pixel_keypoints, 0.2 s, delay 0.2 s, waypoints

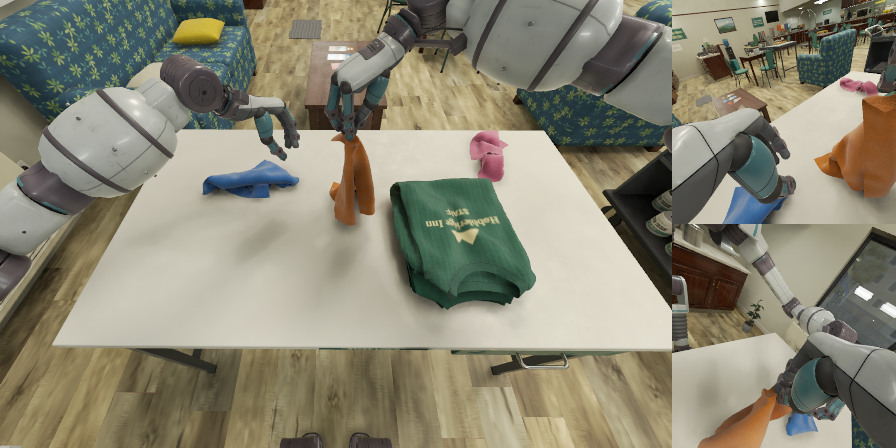R 28 -197 554, -17 64 75, -89 22 -39, 0, tips 18 51 153, 31 61 155, 6 62 153. L -128 -199 692, 32 64 70, -40 76 -52, 30, tips 21 -33 153, 30 -83 155, 5 -83 154. Base. Head 0 55. Camera 1422, 0 -57 -82

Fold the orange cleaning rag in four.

R531330521521409520512410524t505517494i498488495m500497498 L433328497443403505456383510t500501500i500500500m500500500 B500500500 E500499
